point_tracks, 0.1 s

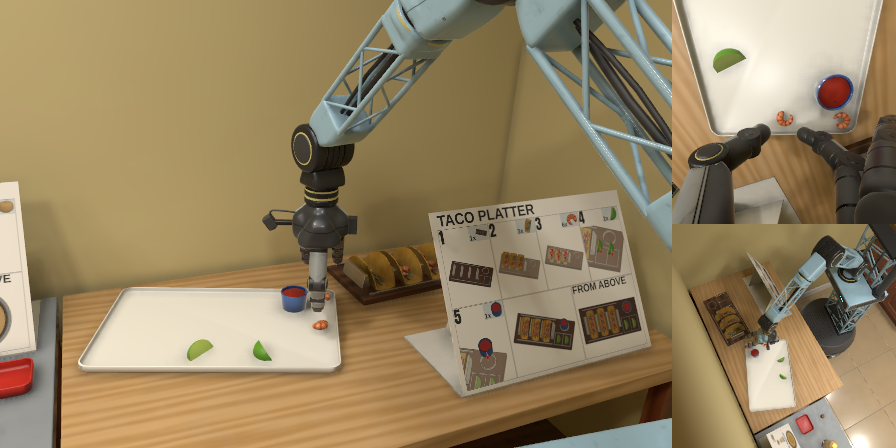R -32 126 1098, -3 93 36, 4 -36 93, 35, tips 0 -30 176, 30 122 160, 0 28 178, -30 125 157. Camera 1461, 4 -93 -37
0: (319.5, 230.8, 1.054)
1: (317.0, 297.6, 1.072)
2: (318.8, 283.7, 1.123)
3: (0.000, -0.030, 0.176)
4: (0.030, 0.122, 0.160)
5: (0.000, 0.028, 0.178)
6: (-0.030, 0.125, 0.157)

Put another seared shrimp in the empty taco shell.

0: (319.2, 235.6, 1.058)
1: (317.0, 302.1, 1.076)
2: (318.4, 288.0, 1.127)
4: (0.030, 0.126, 0.156)
5: (0.000, 0.027, 0.178)
6: (-0.030, 0.124, 0.158)
